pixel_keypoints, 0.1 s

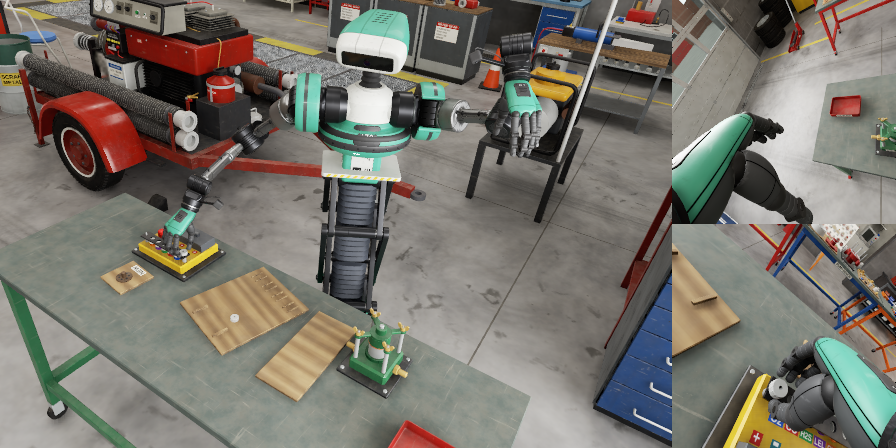R -500 85 1638, -7 83 55, -55 43 -72, 31, tips 14 24 124, 21 70 125, 4 70 125, -13 68 122, -28 71 109. L 404 -198 1187, -8 83 55, -12 -56 82, 96, tips 15 12 123, 21 -106 124, 4 -106 125, -13 -107 122, -28 -104 102. Base. Camera 1103, 7 -83 -55

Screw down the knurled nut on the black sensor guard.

R340491501352530503337542498t500499500i500500500m500500500r500503500l500502500 L681301500 B500500500
